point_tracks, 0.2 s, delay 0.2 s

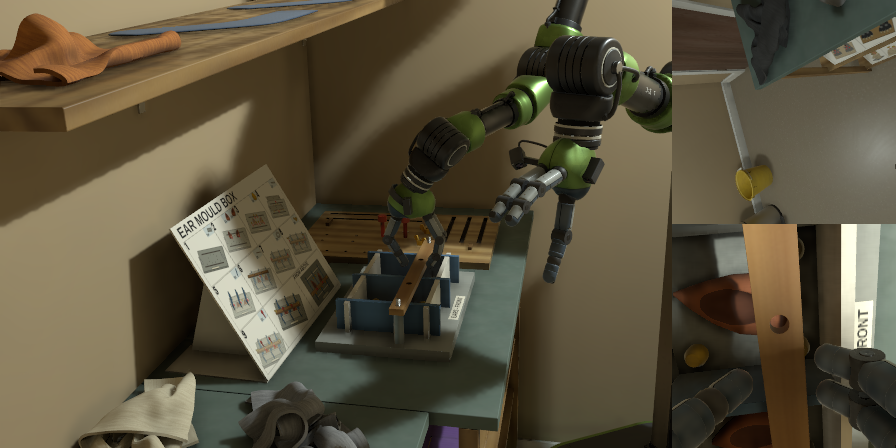R 157 67 1635, 12 95 28, 96 -4 -29, 36, tips 0 -27 145, 12 26 147, -12 26 147. L 241 25 1050, -48 84 -25, 53 51 68, 126, tips 0 75 145, 12 -74 147, -12 -74 147. Base. Camera 690, -5 -95 -31
0: (410.0, 197.9, 1.602)
1: (402.2, 257.8, 1.643)
2: (430.4, 256.9, 1.627)
3: (0.000, -0.027, 0.145)
4: (0.012, 0.026, 0.147)
5: (-0.012, 0.026, 0.147)
10: (568.7, 163.6, 1.080)
11: (549.9, 270.3, 1.100)
12: (505.7, 212.3, 1.001)
13: (0.000, 0.075, 0.145)
14: (0.012, -0.074, 0.147)
15: (-0.012, -0.074, 0.147)
base: (0.000, 0.000, 0.000)

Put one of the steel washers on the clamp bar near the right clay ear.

0: (425.9, 176.1, 1.615)
1: (417.7, 236.0, 1.657)
2: (446.0, 234.9, 1.640)
3: (0.000, -0.026, 0.145)
10: (568.8, 163.2, 1.080)
11: (550.1, 270.0, 1.100)
12: (505.9, 212.0, 1.001)
